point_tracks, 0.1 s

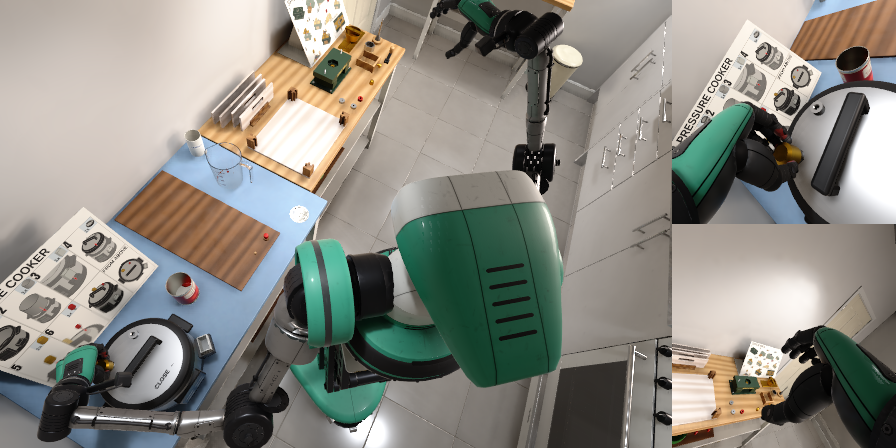R 244 -432 799, -37 -1 93, -38 -91 -16, 77, tips 15 1 124, 21 92 126, 4 93 125, -13 93 121, -27 93 108. L -548 334 835, -14 46 88, 43 83 -36, 23, tips 15 -27 124, 21 -64 125, 4 -65 125, -12 -60 121, -28 -62 109. Base. Camera 1986, 13 -45 -88
0: (482.8, 2.1, 0.687)
1: (449.6, 53.3, 0.807)
2: (435.6, 10.7, 0.791)
3: (0.015, 0.001, 0.124)
4: (0.021, 0.092, 0.126)
5: (0.004, 0.093, 0.125)
6: (-0.013, 0.093, 0.121)
7: (-0.027, 0.093, 0.108)
10: (78.0, 358.2, 0.729)
11: (105.0, 373.0, 0.827)
12: (101.5, 355.5, 0.842)
13: (0.015, -0.027, 0.124)
14: (0.021, -0.064, 0.125)
15: (0.004, -0.065, 0.125)
16: (-0.012, -0.060, 0.121)
17: (-0.028, -0.062, 0.109)
base: (0.000, 0.000, 0.000)

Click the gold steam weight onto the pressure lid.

0: (482.9, 2.0, 0.687)
1: (449.6, 53.1, 0.807)
2: (435.7, 10.7, 0.791)
4: (0.021, 0.092, 0.125)
6: (-0.013, 0.092, 0.122)
7: (-0.028, 0.094, 0.108)
10: (77.7, 356.9, 0.727)
11: (104.3, 368.9, 0.827)
12: (102.0, 357.5, 0.837)
13: (0.017, -0.049, 0.117)
14: (0.021, -0.053, 0.121)
15: (0.004, -0.058, 0.123)
17: (-0.027, -0.062, 0.109)
base: (0.000, 0.000, 0.001)
